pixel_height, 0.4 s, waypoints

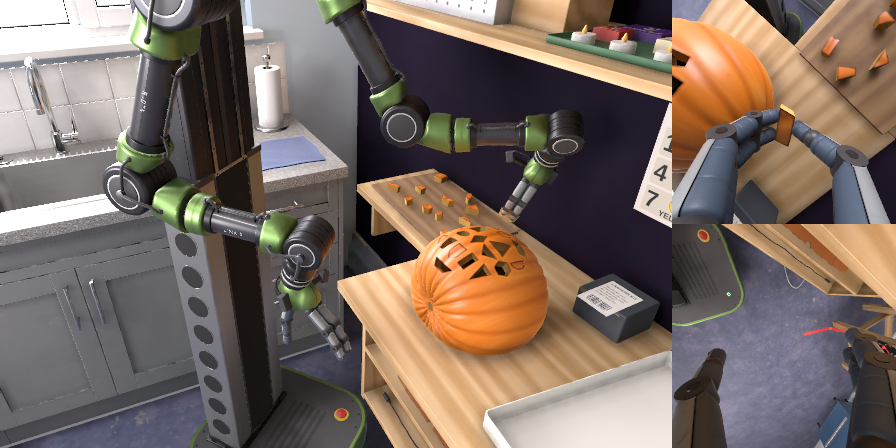R -50 711 725, 25 95 -19, 78 -31 -54, 126, tips 0 -75 146, 12 74 147, -12 74 147. L 424 610 1070, -41 91 -5, 43 24 87, 12, tips 0 16 145, 12 -13 147, -12 -15 146. Base. Camera 778, 0 52 86, 100 1 0

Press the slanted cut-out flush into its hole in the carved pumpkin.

R313342067500500500500i500500500m500500500 L539217221488556506488t500492497i500508497m500506498 B500500500
